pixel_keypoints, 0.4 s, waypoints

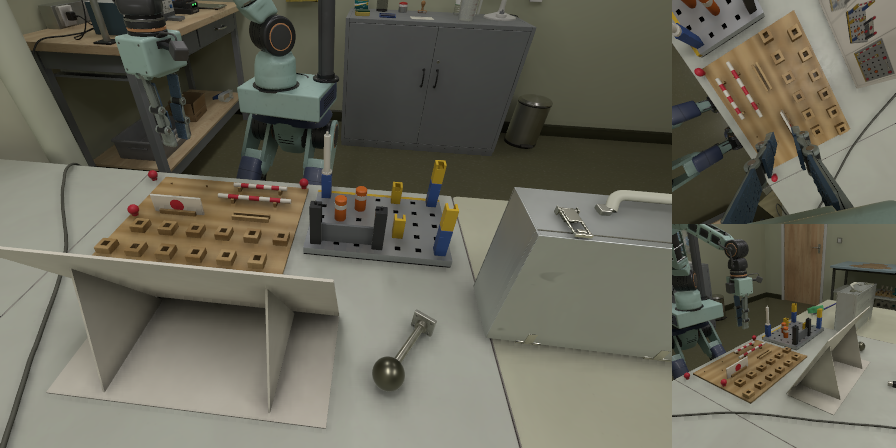R -332 -190 714, -3 78 62, -35 58 -74, 29. Base. Camera 533, 3 -78 -63

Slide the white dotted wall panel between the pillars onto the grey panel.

R317330586339401576327417578 B501500500
